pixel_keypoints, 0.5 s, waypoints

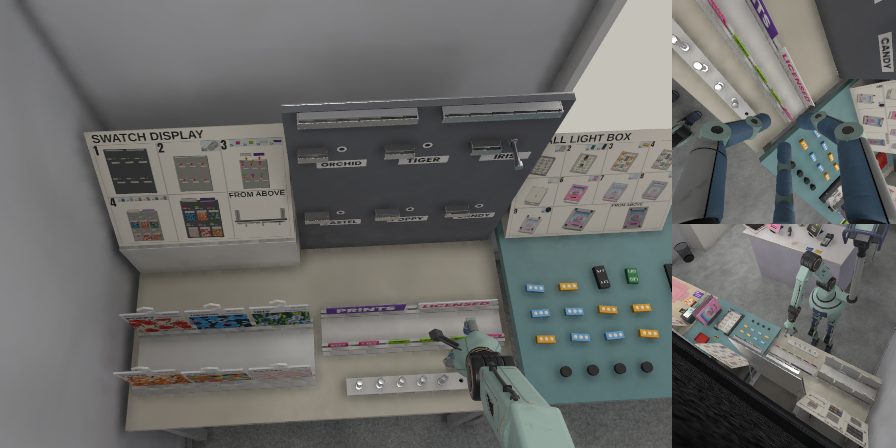R 278 251 1186, 7 -1 100, 84 -53 -7, 35, tips 0 -26 146, 22 13 146, -22 13 146. Base. Camera 1425, 0 -41 -91

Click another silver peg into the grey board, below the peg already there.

R622707601603730578620713589t500500500i500500500m500500500 B500500500
